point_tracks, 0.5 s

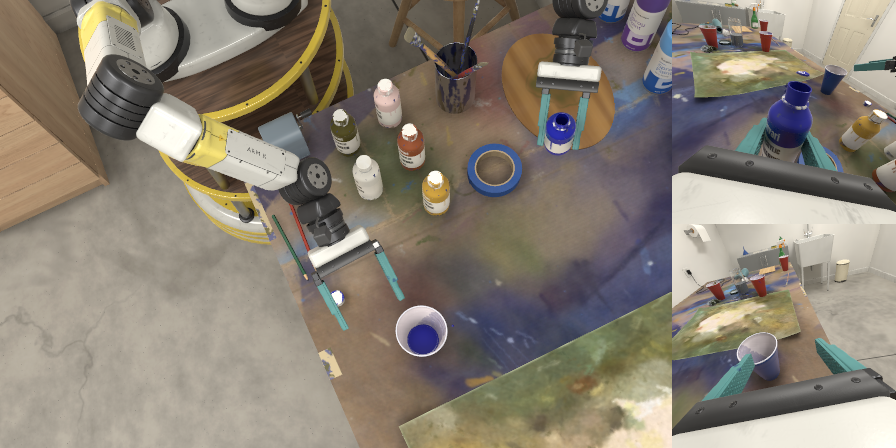R 63 153 1391, 46 88 14, -88 47 -4, 104. L 423 -158 1445, -9 97 22, -96 -14 26, 53. Camera 1517, -14 -33 -93
0: (339.7, 249.7, 1.374)
1: (399.5, 290.9, 1.393)
2: (339.7, 322.9, 1.388)
10: (567.2, 76.0, 1.419)
11: (537.9, 137.8, 1.455)
12: (577.4, 142.2, 1.436)

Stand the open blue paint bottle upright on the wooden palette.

0: (336.2, 249.4, 1.369)
1: (396.2, 290.8, 1.389)
2: (336.2, 322.9, 1.384)
10: (562.8, 25.0, 1.479)
11: (546.3, 88.7, 1.502)
12: (582.4, 86.2, 1.488)
